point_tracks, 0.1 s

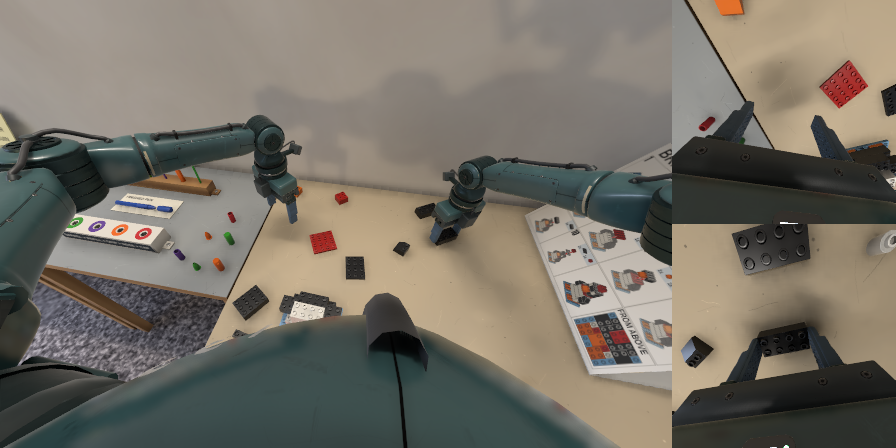R 299 26 684, 0 64 77, 93 -28 23, 63. L -140 -39 649, 0 65 76, 71 53 -46, 81. Base. Head 10 50. Camera 561, 0 -64 -76
0: (461.0, 201.6, 0.592)
1: (431.4, 237.0, 0.675)
2: (456.4, 228.2, 0.694)
10: (272.2, 170.7, 0.558)
11: (293.3, 218.3, 0.626)
12: (269.5, 198.6, 0.672)
base: (0.000, 0.000, 0.000)
head: (0.172, 0.871)

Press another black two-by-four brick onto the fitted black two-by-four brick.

0: (462.1, 199.0, 0.587)
1: (433.8, 234.7, 0.670)
2: (456.1, 226.9, 0.687)
